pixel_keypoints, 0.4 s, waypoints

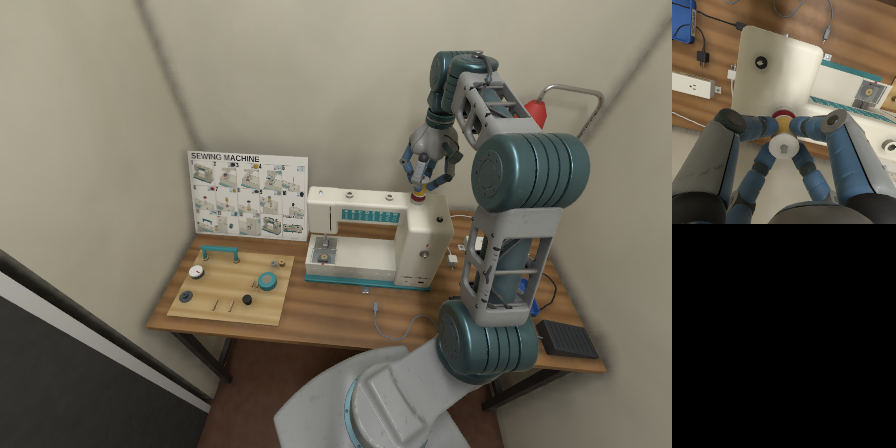R 222 -109 727, 0 68 73, -82 -42 39, 26, tips 0 -22 157, 22 0 158, 0 23 157, -23 0 157. Base. Head -26 47. Camera 1532, 0 -68 -74

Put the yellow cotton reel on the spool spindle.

R596378512591444513577435508t500499500i501500500m500501500r499500500 B500500500
